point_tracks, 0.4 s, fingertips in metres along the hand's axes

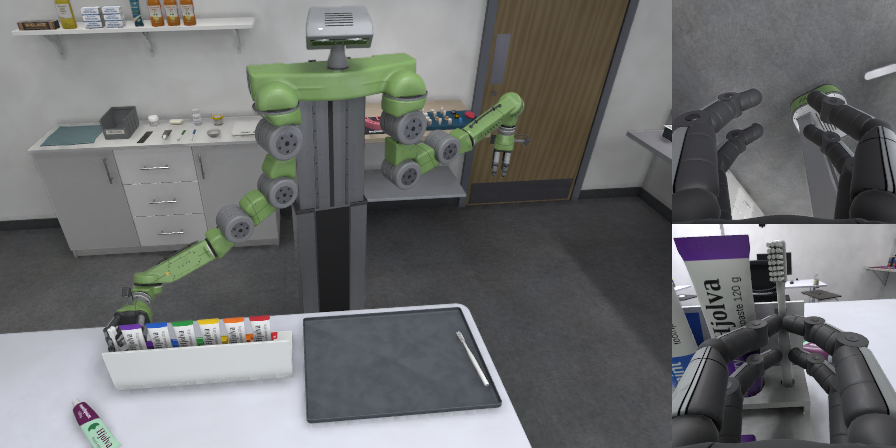R -542 311 1180, 6 54 -84, -100 6 -3, 0, tips 18 -8 145, 18 6 144, -18 11 146, -18 -10 146. L 624 -210 1800, 1 84 55, -26 53 -81, 40, tips 18 28 147, 18 -28 147, -18 -28 146, -18 28 147. Base. Camera 1005, -1 -84 -55
0: (133.7, 313.1, 1.280)
1: (123.2, 346.3, 1.180)
2: (115.1, 346.9, 1.179)
3 thumb: (0.018, -0.008, 0.145)
4 index: (0.018, 0.006, 0.144)
5 middle: (-0.018, 0.011, 0.146)
6 ring: (-0.018, -0.010, 0.146)
10: (503.4, 139.1, 1.734)
11: (497.8, 171.8, 1.776)
12: (497.6, 165.0, 1.824)
13 thumb: (0.018, 0.028, 0.147)
14 index: (0.018, -0.028, 0.147)
15 middle: (-0.018, -0.028, 0.146)
16 ring: (-0.018, 0.028, 0.147)
base: (0.000, 0.000, 0.000)

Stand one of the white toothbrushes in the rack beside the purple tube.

0: (124.2, 314.4, 1.277)
1: (122.1, 346.3, 1.181)
2: (113.7, 347.9, 1.178)
5 middle: (-0.018, 0.011, 0.145)
6 ring: (-0.018, -0.009, 0.145)
10: (503.0, 138.9, 1.733)
11: (497.5, 171.6, 1.775)
12: (497.3, 164.8, 1.823)
13 thumb: (0.018, 0.028, 0.146)
16 ring: (-0.018, 0.028, 0.146)
